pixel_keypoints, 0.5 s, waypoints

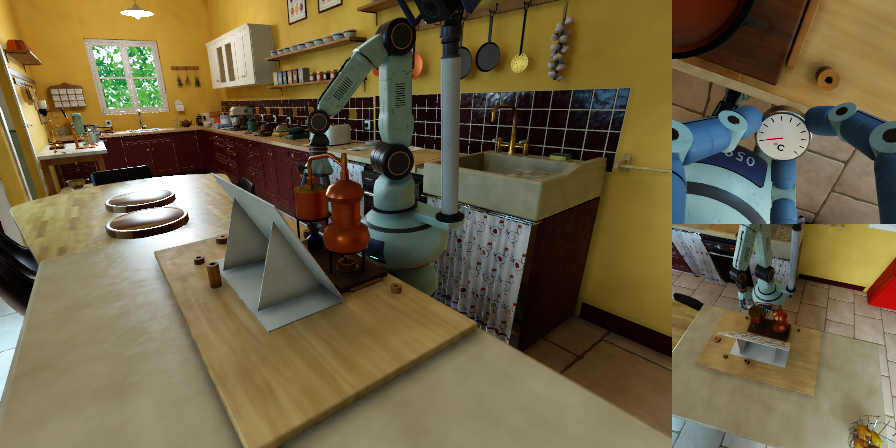R -57 -72 1174, -1 98 22, -40 -20 89, 32, tips 0 -25 146, 21 12 146, -21 12 147. Base. Camera 477, -4 -94 -34

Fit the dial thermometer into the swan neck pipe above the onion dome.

R494365445497425451492424441t500513495i486492493m517489491 B500500500
